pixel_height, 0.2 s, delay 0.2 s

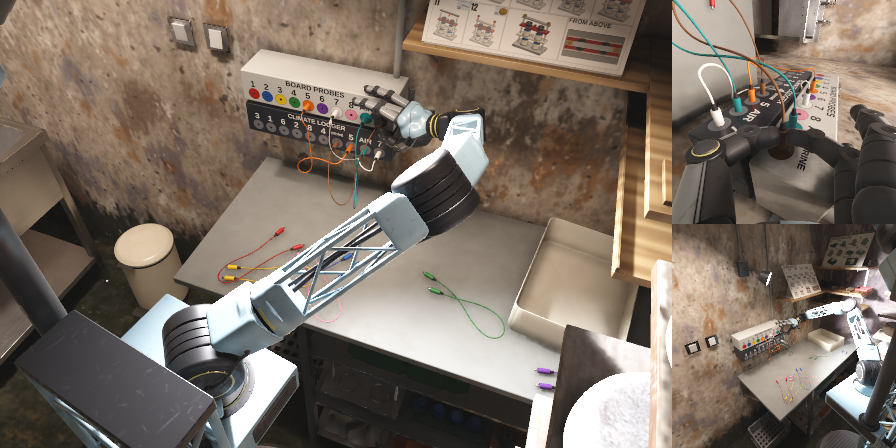R 96 886 1236, -76 36 54, -35 -93 13, 5, tips 0 -17 157, 30 95 176, 0 11 159, -30 94 176. Base. Camera 1239, -1 72 70, 100 2 0

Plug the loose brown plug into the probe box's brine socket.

R376124353500501500495t500515491i500500500m500476484r500500500 B500500500
